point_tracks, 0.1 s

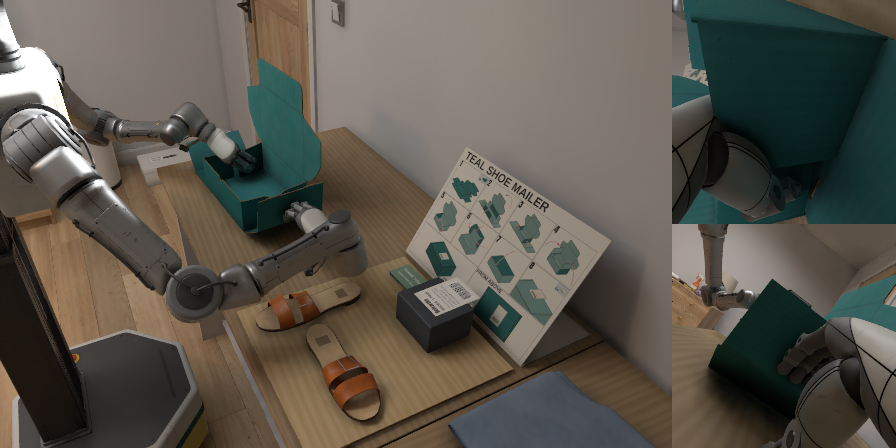R -99 25 1370, -36 25 90, -38 -92 10, 72, tips 11 7 134, 25 95 135, 6 95 135, -11 95 131. L -273 -177 1694, 62 36 70, -50 -50 71, 0, tips 17 -42 133, 25 -56 136, 8 -54 135, -12 -52 131. Base. Camera 857, 0 -82 -57
0: (310.9, 221.0, 1.262)
1: (302.3, 249.7, 1.366)
2: (288.9, 216.2, 1.375)
3: (0.011, 0.007, 0.134)
4: (0.025, 0.095, 0.135)
5: (0.006, 0.095, 0.135)
6: (-0.011, 0.095, 0.131)
10: (217.9, 148.7, 1.610)
11: (246.3, 164.7, 1.701)
12: (248.8, 167.5, 1.687)
13: (0.017, -0.042, 0.133)
14: (0.025, -0.056, 0.136)
15: (0.008, -0.054, 0.135)
16: (-0.012, -0.052, 0.131)
base: (0.000, 0.000, 0.000)

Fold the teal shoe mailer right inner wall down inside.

0: (305.9, 217.5, 1.285)
1: (296.8, 244.2, 1.390)
2: (284.1, 210.9, 1.396)
3: (0.012, 0.008, 0.134)
6: (-0.011, 0.096, 0.131)
10: (217.5, 153.1, 1.617)
11: (247.0, 167.3, 1.707)
12: (249.5, 170.0, 1.692)
13: (0.021, -0.076, 0.116)
14: (0.020, -0.034, 0.124)
15: (0.006, -0.045, 0.130)
16: (-0.011, -0.047, 0.129)
